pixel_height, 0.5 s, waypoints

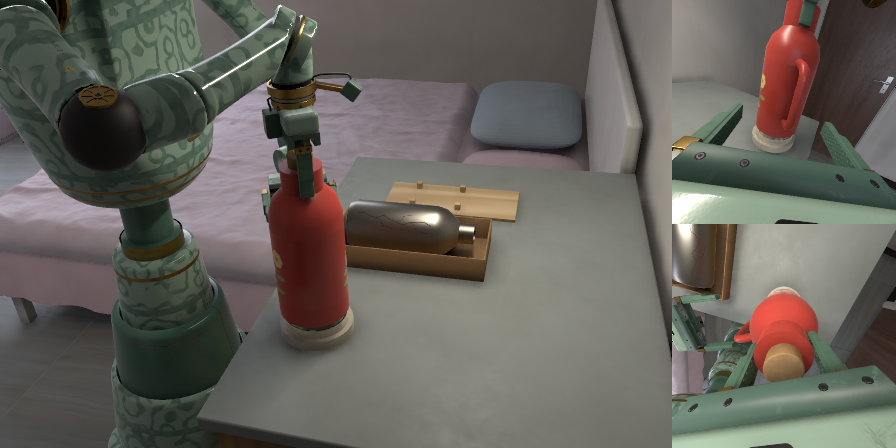R -81 441 891, 0 100 0, 25 0 -97, 65. L -99 581 1042, 13 1 -99, -99 0 -13, 110. Base. Camera 729, -3 51 86, 100 7 0

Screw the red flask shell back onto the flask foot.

R301181282500500500490 L301210147500500499500 B500499500
